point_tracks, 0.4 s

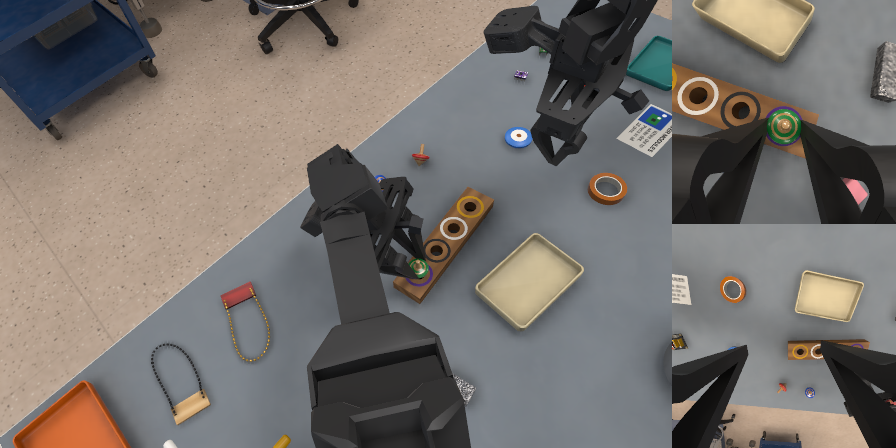R 272 -103 606, 12 52 85, -59 72 -36, 66. L 108 58 711, 56 60 57, -39 80 -46, 28. Camera 1541, -14 -53 -84
0: (594.9, 56.3, 0.505)
1: (578.7, 113.3, 0.621)
2: (547.7, 161.0, 0.591)
10: (367.8, 211.8, 0.642)
11: (406.9, 279.0, 0.700)
12: (417.7, 250.3, 0.722)

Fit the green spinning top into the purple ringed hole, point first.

0: (594.9, 56.2, 0.505)
1: (578.7, 113.1, 0.622)
2: (547.6, 160.9, 0.591)
10: (368.4, 215.0, 0.649)
11: (408.4, 278.2, 0.709)
12: (417.0, 255.7, 0.727)
